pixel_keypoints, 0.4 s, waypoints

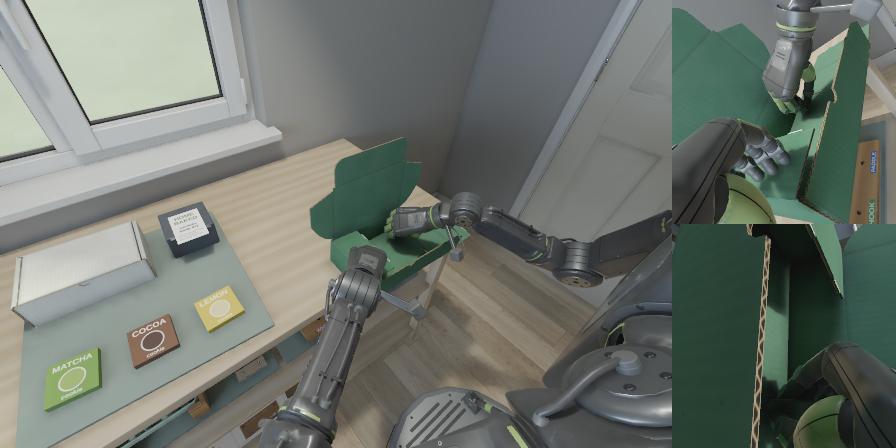R 180 32 893, -7 27 96, -100 -1 -7, 0, tips 15 44 120, 19 56 124, 5 55 123, -12 54 120, -27 59 109. L 75 122 703, -4 48 88, -35 82 -46, 58, tips 15 -11 125, 21 -85 126, 4 -83 125, -12 -83 122, -27 -85 109. Base. Camera 1425, 2 -73 -68

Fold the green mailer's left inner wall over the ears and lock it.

R573508515566525512559525513t506528483i501479490m500492496r500497499l500500500 L535535521520594507537560505t500500500i500506500m500500500r500500500l500500500 B500500500
